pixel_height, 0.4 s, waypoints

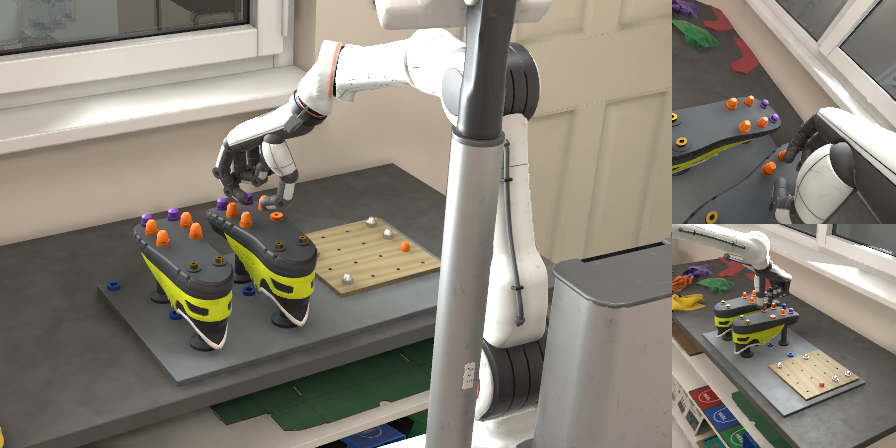R -106 794 1695, -2 100 0, -88 -1 48, 12, tips 24 42 155, 24 91 157, 9 61 101, -14 58 87, -31 56 78. Base. Camera 981, 2 44 90, 100 -4 0

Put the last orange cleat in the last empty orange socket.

R331201160500500500499t500499500i500500500m499501504r500500506l501499505 B500500500
